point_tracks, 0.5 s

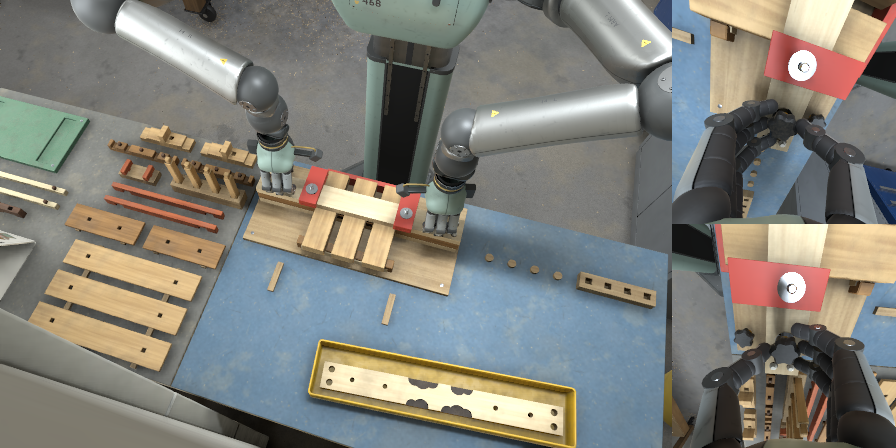R -117 -102 1142, 4 44 90, -13 89 -43, 28, tips 0 -23 144, 23 17 145, 0 23 147, -23 18 145. L 215 -14 1089, 3 45 89, 8 -89 45, 28, tips 0 22 144, 23 -16 145, 0 -24 147, -23 -15 145. Base. Camera 1064, -3 -44 -90
0: (274.9, 146.7, 1.034)
1: (284.5, 168.1, 1.153)
2: (280.7, 186.7, 1.132)
3: (0.000, -0.023, 0.144)
4: (0.023, 0.017, 0.145)
5: (0.000, 0.023, 0.147)
6: (-0.023, 0.018, 0.145)
10: (445.5, 187.6, 0.981)
11: (436.2, 206.4, 1.099)
12: (436.4, 226.5, 1.078)
13: (0.000, 0.022, 0.144)
14: (0.023, -0.016, 0.145)
15: (0.000, -0.024, 0.147)
16: (-0.023, -0.015, 0.145)
base: (0.000, 0.000, 0.000)

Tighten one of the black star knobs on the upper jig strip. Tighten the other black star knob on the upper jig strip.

0: (274.8, 146.9, 1.034)
1: (283.1, 168.0, 1.153)
2: (281.5, 187.5, 1.131)
3: (0.000, -0.024, 0.144)
4: (0.023, 0.018, 0.146)
5: (0.000, 0.024, 0.147)
10: (446.1, 188.1, 0.980)
11: (435.5, 206.4, 1.099)
12: (438.3, 227.4, 1.076)
13: (0.000, 0.023, 0.144)
15: (0.000, -0.025, 0.147)
16: (-0.023, -0.016, 0.145)
